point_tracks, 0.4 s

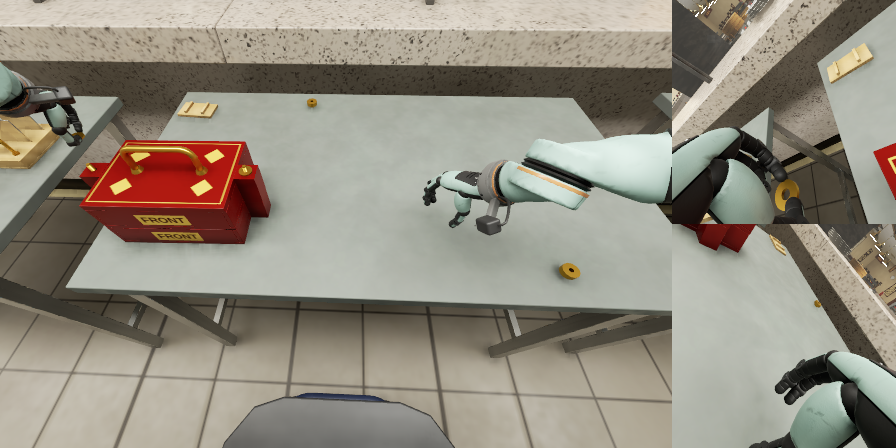R 198 -25 503, 1 55 83, -50 -72 48, 48, tips 13 9 105, 20 70 105, 5 69 105. L -497 -168 521, -5 57 82, 42 76 -50, 10, tips 14 -22 91, 15 -53 92, 5 -37 57. Base. Camera 473, -1 -56 -83
0: (466.5, 161.9, 0.403)
1: (453.8, 222.6, 0.487)
2: (428.8, 197.4, 0.520)
3: (0.013, 0.009, 0.105)
4: (0.020, 0.070, 0.105)
5: (0.005, 0.069, 0.105)
10: (23.1, 72.9, 0.423)
11: (78.6, 141.1, 0.514)
12: (79.5, 131.9, 0.529)
13: (0.014, -0.022, 0.091)
14: (0.015, -0.053, 0.092)
15: (0.005, -0.037, 0.057)
base: (0.000, 0.000, 0.000)

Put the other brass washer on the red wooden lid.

0: (466.9, 162.0, 0.403)
1: (454.1, 222.7, 0.487)
2: (429.0, 197.4, 0.520)
4: (0.020, 0.069, 0.105)
10: (32.2, 86.3, 0.385)
11: (82.1, 157.3, 0.474)
12: (81.8, 150.4, 0.484)
13: (0.014, -0.026, 0.090)
14: (0.015, -0.050, 0.090)
